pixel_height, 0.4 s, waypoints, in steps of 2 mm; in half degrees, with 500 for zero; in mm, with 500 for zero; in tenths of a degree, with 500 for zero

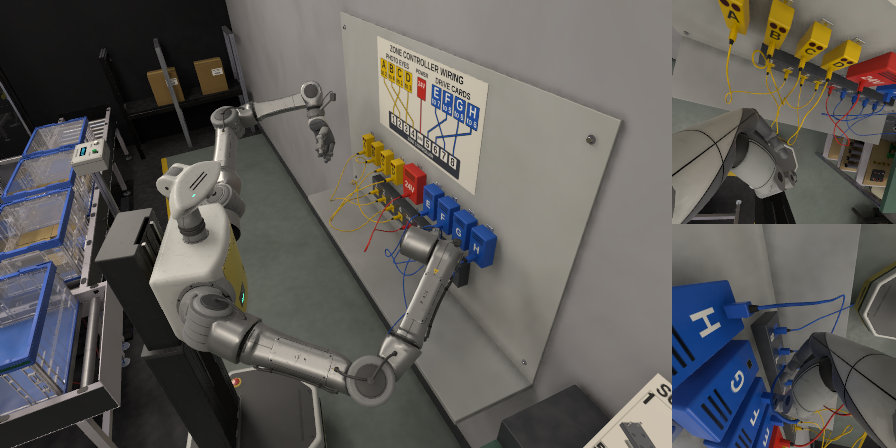R 218 789 941, 36 9 93, -6 100 -7, 10, tips 16 32 134, 16 69 135, 7 47 80, -11 44 71. L -108 685 1297, -12 38 -92, -34 -88 -32, 10, tips 15 -32 134, 16 -69 135, 7 -47 80, -11 -43 71. Base. Camera 1856, -6 60 80, 100 10 0

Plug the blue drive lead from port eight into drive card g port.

R436241534500500500501t500500500i500500500m500500500r500500500 L323155586500500500501t500500500i500500500m500500500r500500500
